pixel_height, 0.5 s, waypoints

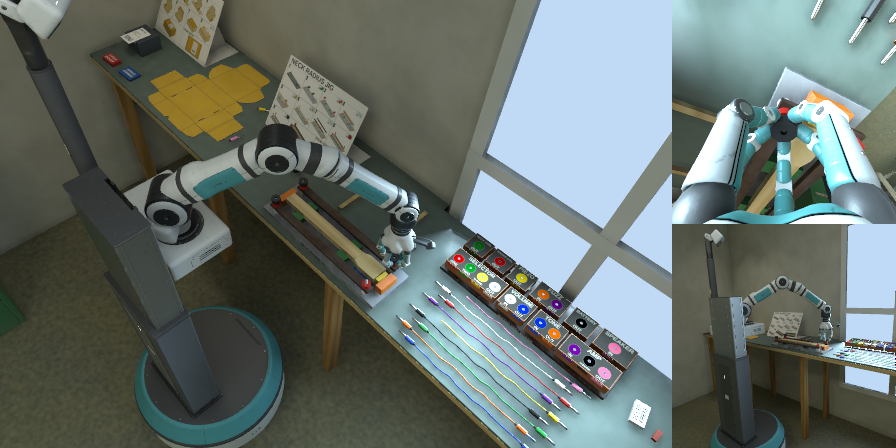R 232 1361 950, 0 100 0, -97 0 -25, 26, tips 0 -21 145, 20 -6 145, 13 17 146, -12 17 146, -21 -7 145. Base. Camera 1446, 3 78 62, 100 -3 0

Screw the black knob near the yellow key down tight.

R394257087500496499502t500499500i501500500m501501500r500501501l499500500 B500500500
